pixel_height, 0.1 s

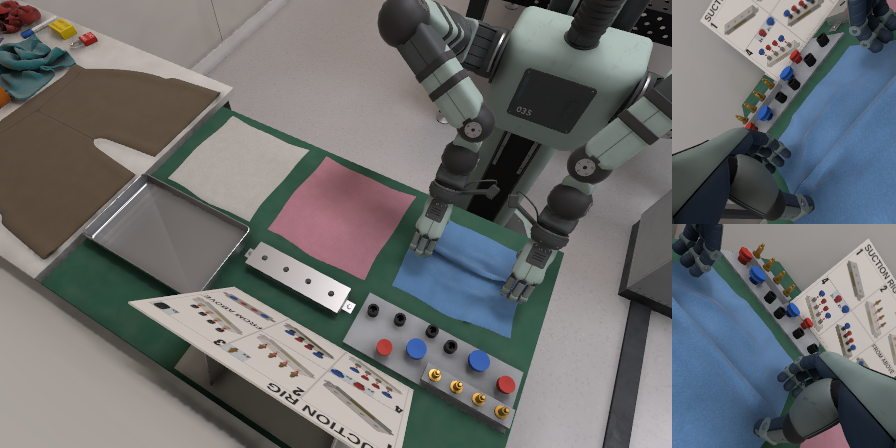R 200 763 421, 1 100 1, -50 1 -87, 46, tips 12 10 105, 19 69 104, 3 68 105, -10 69 102. L 356 763 328, 0 100 -1, 50 1 87, 46, tips 11 -10 105, 19 -69 105, 3 -69 105, -11 -69 102. Base. Camera 802, -1 85 52, 100 1 0

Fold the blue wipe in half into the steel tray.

R428242035500500500501t500500500i499500501m500500499r500501500 L509281036t500500500i499500501m500500500r500500500 B500500500
